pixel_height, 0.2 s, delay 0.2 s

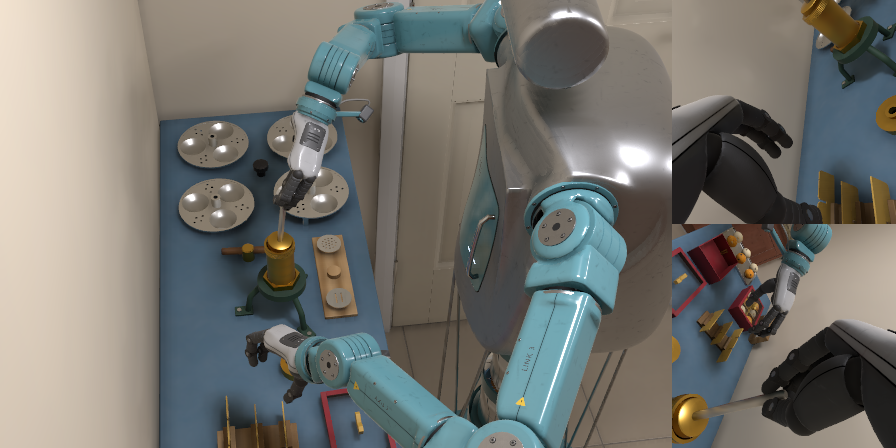R -85 1098 1124, -47 88 -9, -3 -12 -99, 0, tips 15 37 124, 25 53 126, 6 49 124. L -96 1233 874, -31 95 2, 61 21 -77, 62, tips 16 -8 124, 24 -85 125, 6 -85 125. Base. Camera 1386, 0 72 70, 100 0 0

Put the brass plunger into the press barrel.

R282201277500500500501t504511497i497490496m500498499 L273375153500500500499t501500500i500500500m500500500 B500500500
